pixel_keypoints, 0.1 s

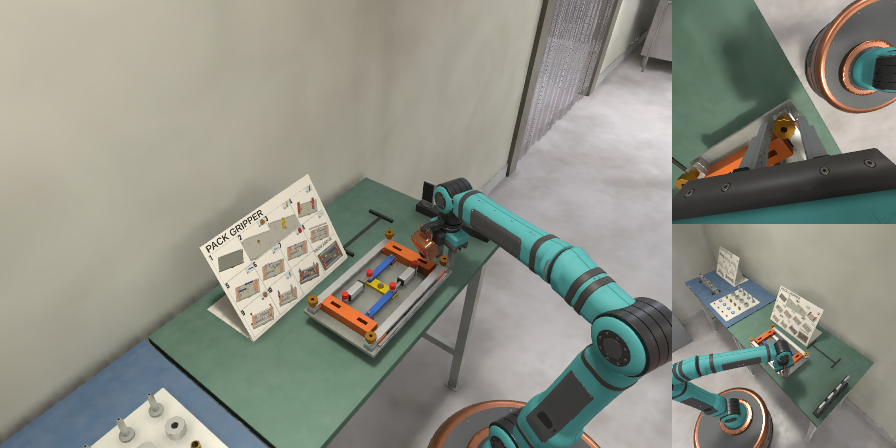R 314 99 1488, 2 77 64, 51 54 -67, 38. Base. Camera 1130, -2 -77 -63

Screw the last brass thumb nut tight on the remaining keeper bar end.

R612502500597546493616554507 B500500500
